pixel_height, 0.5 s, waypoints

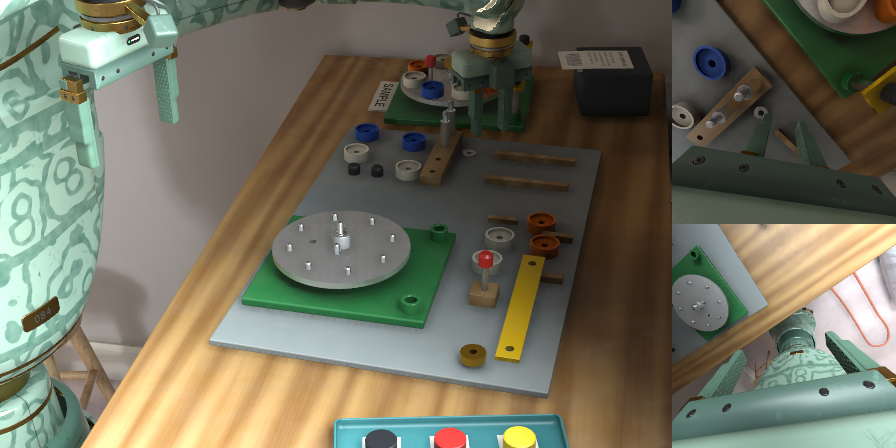R -233 500 1050, 0 100 0, -57 0 -82, 110. L 207 744 1547, 1 100 0, 95 -1 33, 34. Base. Camera 794, -2 51 86, 100 4 0

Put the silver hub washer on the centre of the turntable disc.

R128131294 L478127050499459500500 B500500500
